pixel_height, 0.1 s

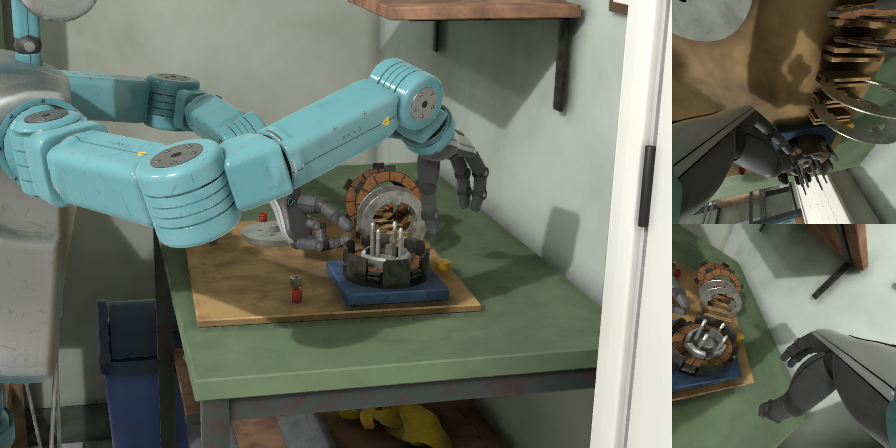R 152 404 1381, 11 99 13, 60 -17 78, 70, tips 15 4 124, 21 89 125, 4 89 125. L 18 490 1558, 79 3 -61, 10 -99 8, 0, tips 15 -37 124, 17 -56 125, 6 -45 63. Base. Camera 561, 0 29 96, 100 -1 0

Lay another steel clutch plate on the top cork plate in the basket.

R450211157500500500501t500499500i500500500m500500500 L342230074495495504500t500501500i499498500m500501505 B500500500
